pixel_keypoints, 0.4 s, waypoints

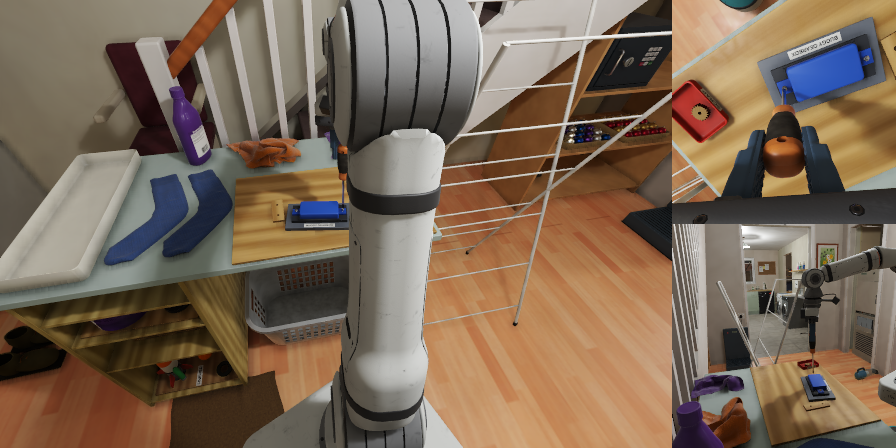R 17 -159 680, 1 72 69, -97 -17 19, 27. Camera 567, 0 -71 -70

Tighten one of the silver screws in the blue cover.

R505315499512390517499398481
